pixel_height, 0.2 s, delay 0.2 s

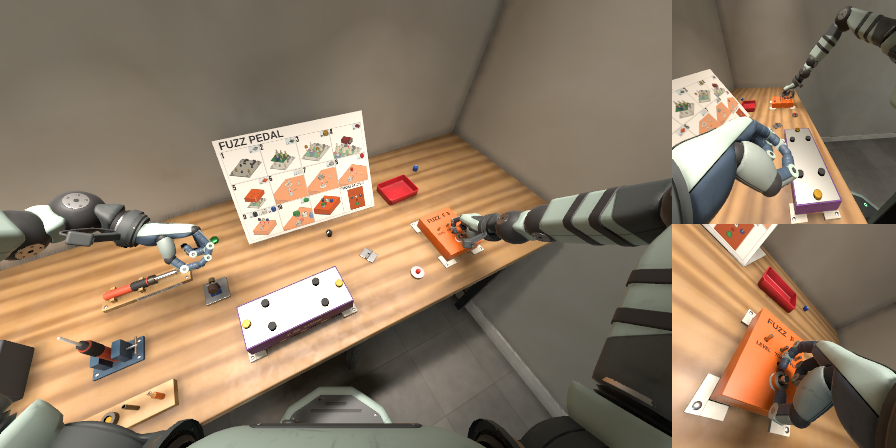R 354 600 421, 0 100 0, -9 0 100, 13, tips 8 22 90, 22 57 92, 5 38 60, -8 35 54. L -242 414 226, 51 66 -56, -75 1 -66, 0, tips 14 -34 90, 16 -42 92, 5 -37 56, -8 -35 50. Base. Head 0 52. Camera 646, 0 78 62, 100 0 0

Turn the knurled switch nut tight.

R459237046500500500487t499510499i500490498m500500500r500500499 L202266232500500500500t501497498i501503498m500500500r500500500 B500500500 E500500
